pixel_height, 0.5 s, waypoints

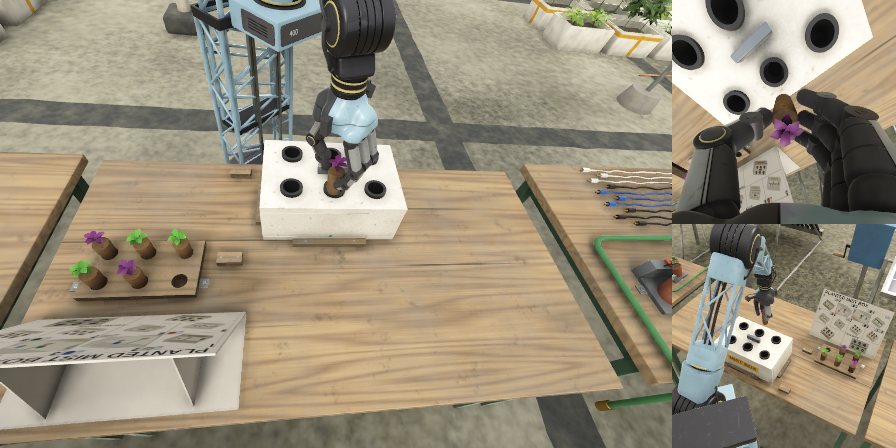R 59 460 481, 2 100 -1, 82 -2 -57, 31, tips 0 -27 175, 30 24 178, 0 28 178, -30 25 177. Camera 716, 10 81 58, 99 -12 0

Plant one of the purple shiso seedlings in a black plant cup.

R383152266500500500485t500502499i500500499m500496499r500500500
